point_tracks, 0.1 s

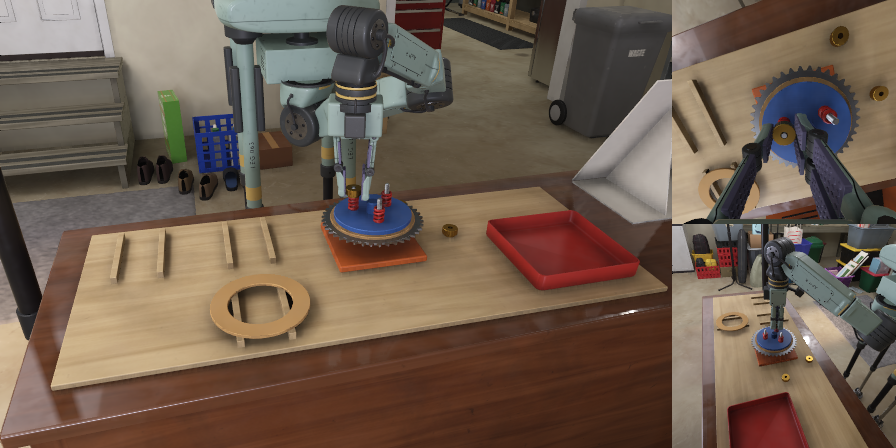R 30 -65 915, -1 87 50, 100 3 -4, 25. Base. Camera 520, 1 -87 -50
0: (354.5, 114.5, 0.855)
1: (339.3, 183.4, 0.916)
2: (366.1, 184.2, 0.914)
base: (0.000, 0.000, 0.000)

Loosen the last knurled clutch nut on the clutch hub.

0: (354.4, 114.5, 0.855)
1: (341.9, 184.0, 0.914)
2: (363.3, 183.6, 0.916)
